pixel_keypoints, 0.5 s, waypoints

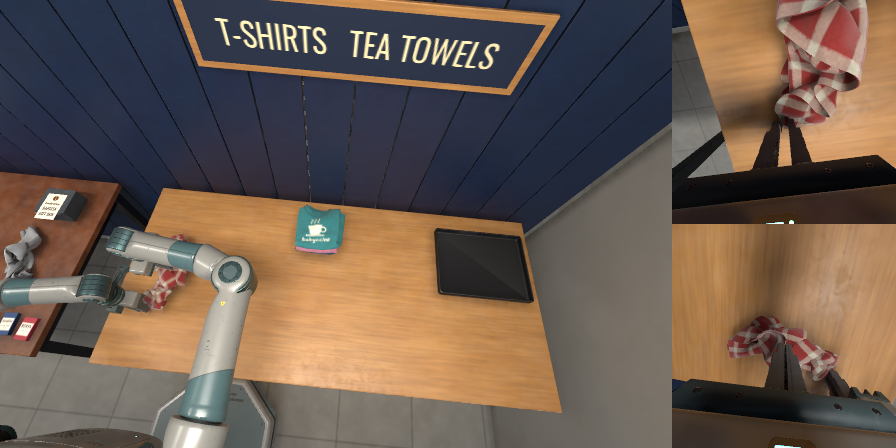R -591 146 1092, -3 38 93, -11 92 -38, 2. L -702 305 1118, -3 47 88, 99 10 -2, 16. Base. Camera 1970, 4 -47 -88

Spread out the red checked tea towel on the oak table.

R315546500334558498333563502 L289612502311625502305624501 B500500500
